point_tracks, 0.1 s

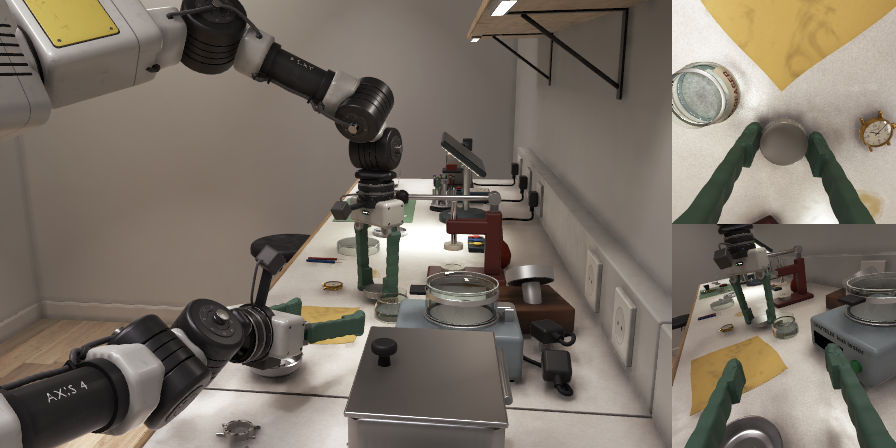R -17 130 926, 52 0 85, 85 11 -52, 90. L 75 112 1198, 3 97 23, -60 -17 78, 50. Camera 410, -2 -97 -23
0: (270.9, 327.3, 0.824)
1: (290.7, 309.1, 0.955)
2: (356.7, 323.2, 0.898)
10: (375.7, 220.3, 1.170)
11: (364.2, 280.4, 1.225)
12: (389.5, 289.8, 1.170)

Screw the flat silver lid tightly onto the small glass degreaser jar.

0: (270.6, 327.2, 0.824)
1: (290.5, 309.1, 0.955)
2: (356.5, 323.2, 0.898)
10: (376.5, 206.1, 1.157)
11: (366.3, 268.0, 1.209)
12: (388.6, 275.8, 1.161)
